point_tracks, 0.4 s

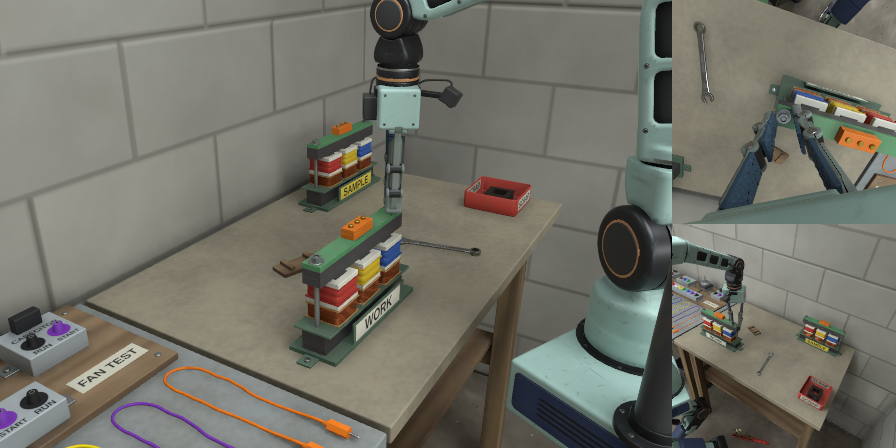R 91 -44 991, 0 91 42, 0 42 -91, 24. Base. Camera 530, 0 -91 -40
0: (394.7, 122.3, 0.941)
1: (390.6, 190.2, 1.011)
2: (392.8, 200.6, 0.971)
base: (0.000, 0.000, 0.000)

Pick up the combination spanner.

0: (398.0, 103.8, 0.939)
1: (393.6, 172.2, 1.013)
2: (396.2, 184.0, 0.964)
